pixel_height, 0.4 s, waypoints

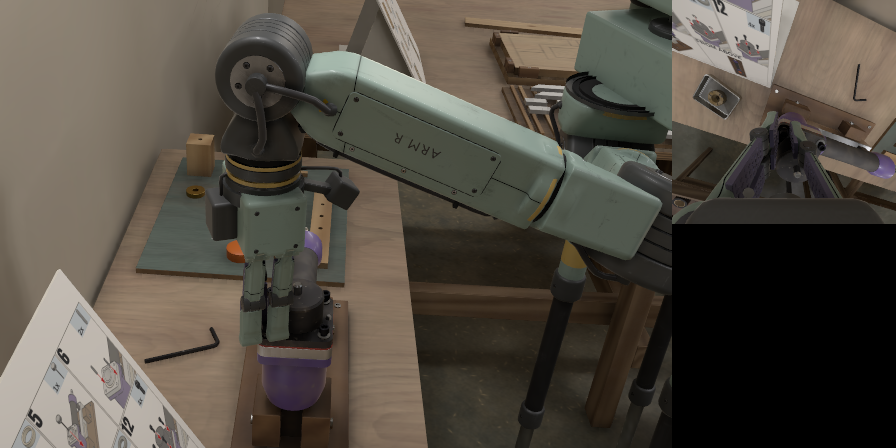R -41 476 604, 0 100 -1, -35 1 94, 14. Camera 666, 3 52 85, 100 -6 0

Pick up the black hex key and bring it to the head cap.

R260297212
